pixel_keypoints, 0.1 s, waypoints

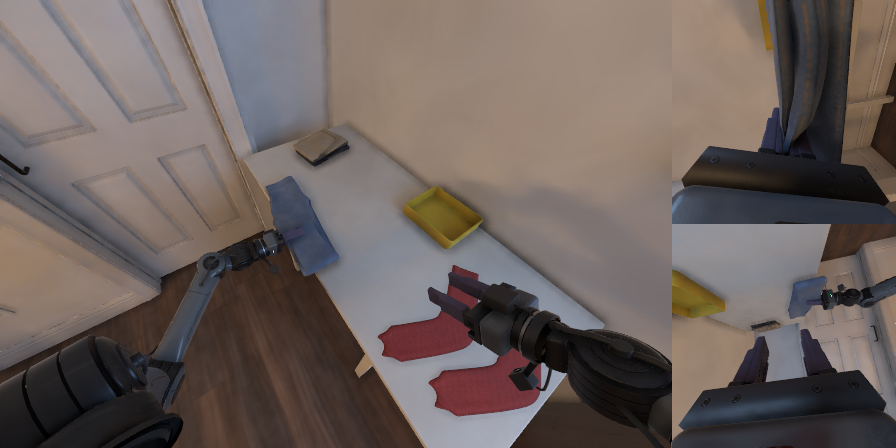R 207 121 421, -44 -19 88, -84 42 -33, 46. L -127 32 787, 84 -35 41, -25 42 87, 10. Base. Head 40 52. Camera 674, 0 -62 -79

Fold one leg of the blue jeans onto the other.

R681651500620581500596608501 L430531494463514501464507489 B499500500 E495501
